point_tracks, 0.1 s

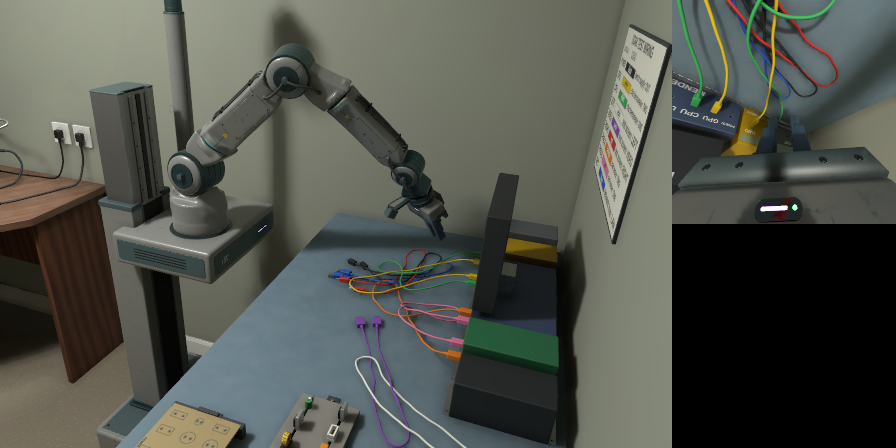R 267 23 1377, 43 70 58, -44 -40 80, 18. Base. Camera 710, 3 -90 -43
0: (421.5, 198.8, 1.308)
1: (440.9, 234.9, 1.362)
2: (432.3, 229.0, 1.392)
base: (0.000, 0.000, 0.000)

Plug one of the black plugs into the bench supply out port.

0: (415.3, 200.6, 1.295)
1: (432.1, 233.5, 1.366)
2: (420.7, 228.5, 1.391)
